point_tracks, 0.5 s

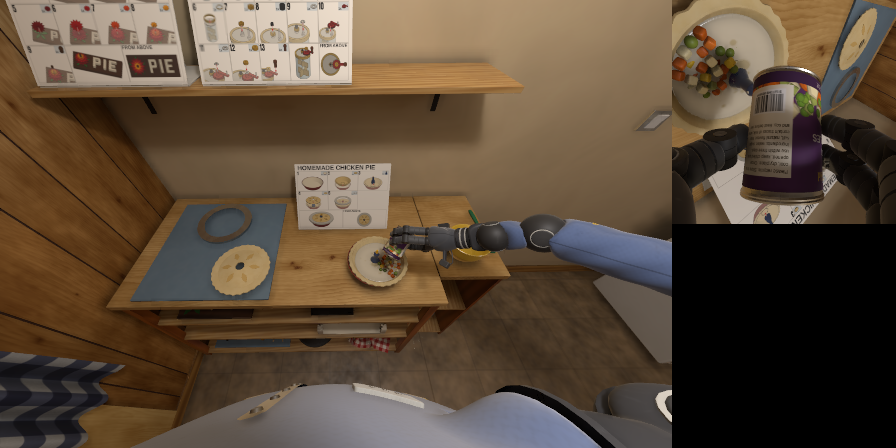R 224 62 775, -71 11 70, -69 -36 -63, 59, tips 0 -41 176, 15 40 178, -15 41 178. Base. Head 0 49. Camera 836, -1 -66 -75
0: (436.5, 238.9, 0.691)
1: (406.3, 244.6, 0.800)
2: (394.6, 237.4, 0.750)
3: (0.000, -0.041, 0.176)
4: (0.015, 0.040, 0.178)
5: (-0.015, 0.041, 0.178)
base: (0.000, 0.000, 0.000)
head: (0.000, 0.848)

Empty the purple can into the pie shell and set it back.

0: (461.8, 208.3, 0.719)
1: (427.6, 214.6, 0.823)
2: (420.3, 213.0, 0.776)
3: (0.000, -0.020, 0.171)
4: (0.015, 0.024, 0.175)
5: (-0.015, 0.024, 0.174)
head: (0.001, 0.847)
